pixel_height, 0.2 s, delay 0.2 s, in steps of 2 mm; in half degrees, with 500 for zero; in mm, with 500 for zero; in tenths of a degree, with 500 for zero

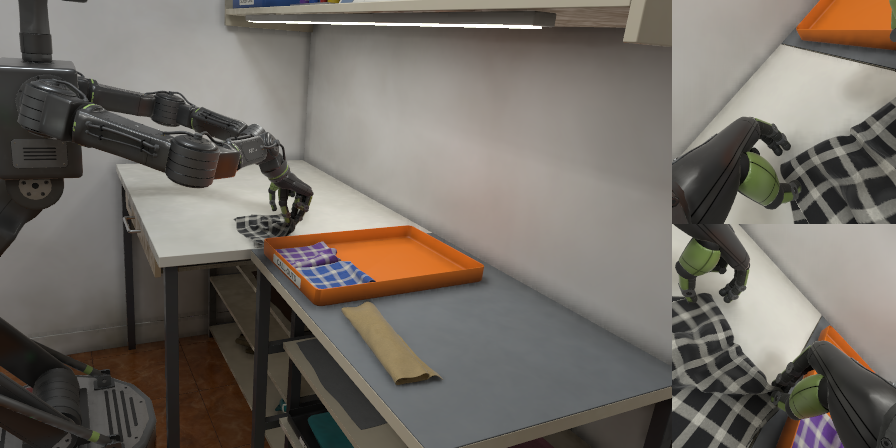R -80 455 1440, 2 100 -1, 80 0 60, 0, tips 17 35 125, 23 50 126, 8 48 126, -10 43 56, -22 42 51. L -117 481 1634, -4 100 0, -97 -4 -22, 43, tips 15 -18 124, 24 -76 125, 6 -76 125, -10 -40 66, -21 -39 59. Base. Camera 1318, 2 30 95, 100 -7 0

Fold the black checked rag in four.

R292218432t501522491i497488495m497489494r500500500l501500501 L284211411500496500501t500500500i500500500m500501500r500500501l500501500 B500500500
